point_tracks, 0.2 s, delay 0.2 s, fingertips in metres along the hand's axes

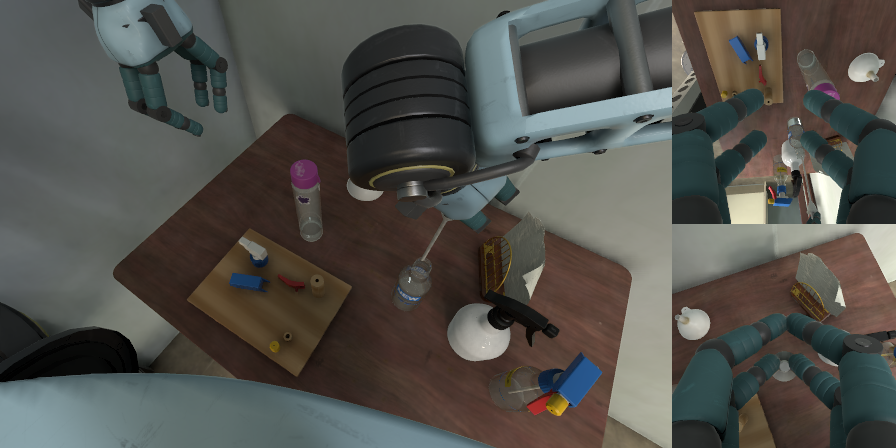R 150 -39 364, 51 8 86, 60 68 -42, 0, tips 18 -5 131, 19 9 131, -19 11 131, -19 -11 131. L -176 -143 405, 18 53 83, 54 -75 37, 28, tips 18 22 131, 19 -22 131, -19 -22 131, -19 22 131. Base. Head 14 58. Camera 625, 0 -53 -85
0: (443.5, 163.0, 0.261)
1: (459.7, 183.0, 0.368)
2: (473.3, 194.1, 0.360)
3 thumb: (0.018, -0.005, 0.131)
4 index: (0.019, 0.009, 0.131)
5 middle: (-0.019, 0.011, 0.131)
6 ring: (-0.019, -0.011, 0.131)
10: (128.6, 6.1, 0.306)
11: (209.1, 98.3, 0.414)
12: (182.5, 121.8, 0.396)
13 thumb: (0.018, 0.022, 0.131)
14 index: (0.019, -0.022, 0.131)
15 middle: (-0.019, -0.022, 0.131)
16 ring: (-0.019, 0.022, 0.131)
base: (0.000, 0.000, 0.000)
head: (0.245, 1.011)

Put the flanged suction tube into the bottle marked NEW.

0: (436.7, 181.2, 0.279)
1: (454.2, 195.4, 0.386)
2: (467.6, 206.3, 0.377)
3 thumb: (0.018, -0.002, 0.130)
4 index: (0.019, 0.005, 0.130)
5 middle: (-0.019, 0.005, 0.129)
6 ring: (-0.019, -0.004, 0.129)
10: (128.7, 6.2, 0.306)
11: (209.1, 98.4, 0.414)
12: (182.6, 121.8, 0.396)
16 ring: (-0.019, 0.022, 0.130)
